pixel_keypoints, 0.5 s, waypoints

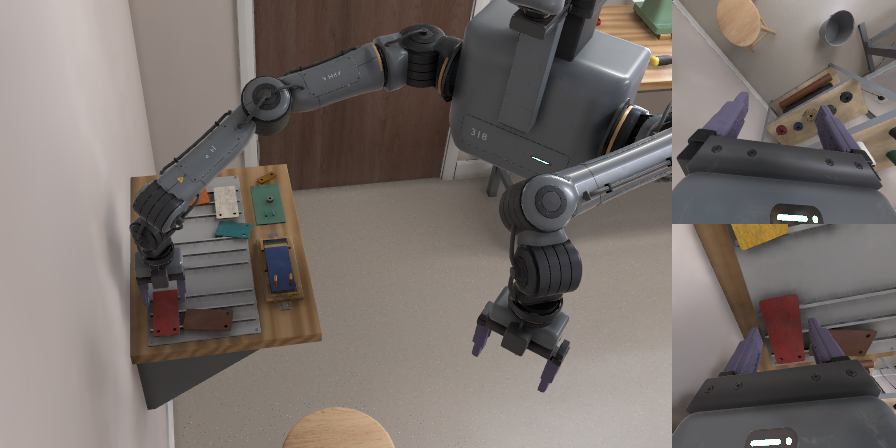R -367 153 1640, -5 70 71, 98 -10 17, 65. L 256 201 1112, -5 70 71, 83 42 -36, 94. Base. Camera 1331, 5 -70 -71

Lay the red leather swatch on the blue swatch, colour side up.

R322560510309619509349611509 B500500500
